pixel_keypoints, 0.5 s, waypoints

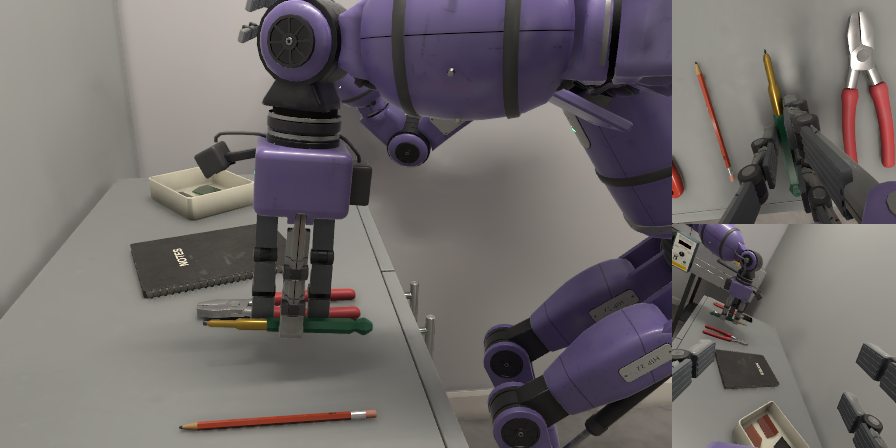R -88 -314 990, -23 43 -88, -92 -38 5, 128. L -43 84 563, -9 95 30, -10 -31 94, 13. Camera 339, -1 -93 -37

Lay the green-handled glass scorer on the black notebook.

R467205500487244500407195500 L451342650410495610407502622
